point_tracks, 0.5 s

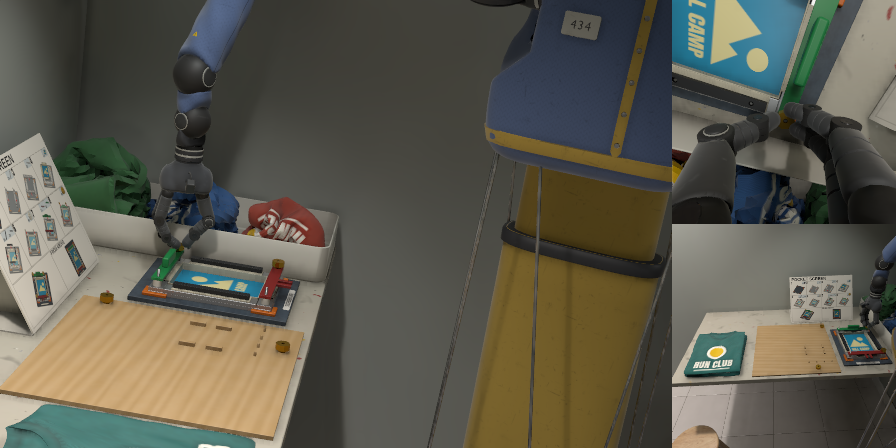R -336 33 2296, -14 95 28, -98 -8 -20, 8, tips 0 -16 174, 15 9 175, -15 18 179. Camera 803, 15 -95 -28
0: (184.7, 185.0, 2.262)
1: (185.5, 239.0, 2.299)
2: (172.6, 238.0, 2.293)
3: (0.000, -0.016, 0.174)
4: (0.015, 0.009, 0.175)
5: (-0.015, 0.018, 0.179)

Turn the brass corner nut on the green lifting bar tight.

0: (184.0, 184.3, 2.262)
1: (183.0, 238.0, 2.299)
2: (173.8, 237.6, 2.293)
3: (0.000, 0.003, 0.166)
4: (0.015, -0.002, 0.170)
5: (-0.015, -0.003, 0.170)
